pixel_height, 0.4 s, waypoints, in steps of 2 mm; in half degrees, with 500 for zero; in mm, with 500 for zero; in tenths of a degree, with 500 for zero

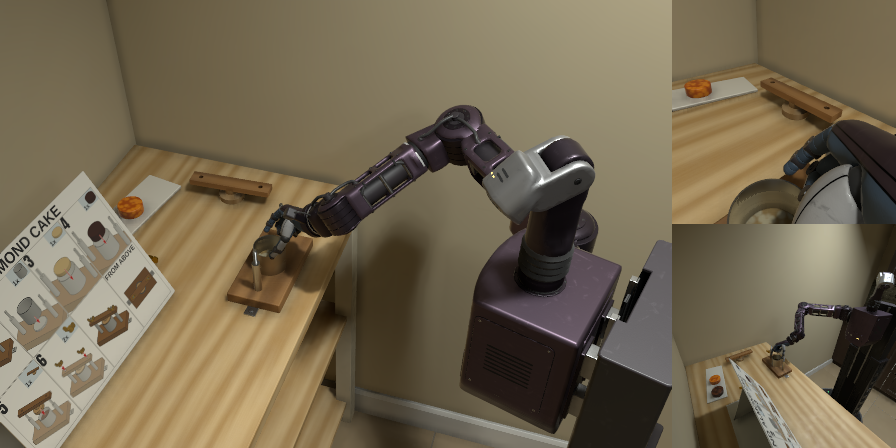R -134 1094 1165, -60 79 -13, -21 0 98, 43, tips 13 2 105, 12 77 105, 5 36 62, -8 34 55, -18 33 49. Base. Camera 2042, 0 67 74, 100 1 0

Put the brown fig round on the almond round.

R304186531500505503503t500497500i500502500m500500500l500500500 B500500500
